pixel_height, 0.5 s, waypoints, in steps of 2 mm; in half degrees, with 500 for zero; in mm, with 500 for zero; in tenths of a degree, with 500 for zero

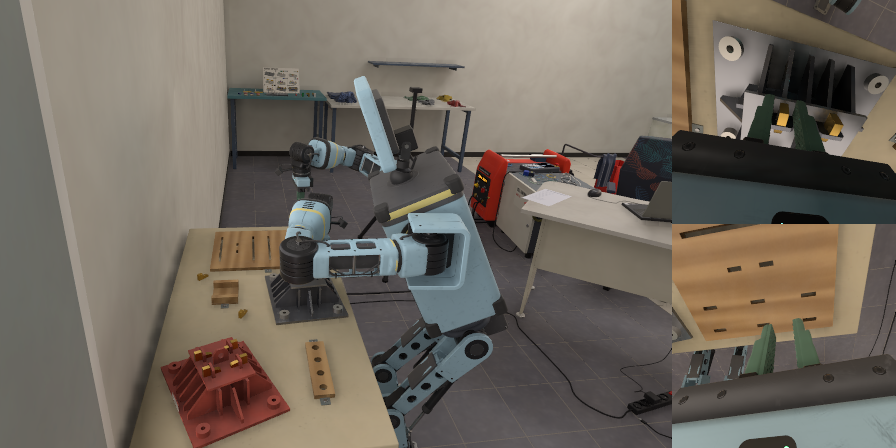R -105 666 1700, -1 100 -1, -25 1 97, 22. L -23 731 1347, 0 100 1, 25 0 -97, 24. Base. Camera 1677, 2 40 92, 100 -5 0

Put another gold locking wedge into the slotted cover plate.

R299204505 L315256488500490500500 B500500500
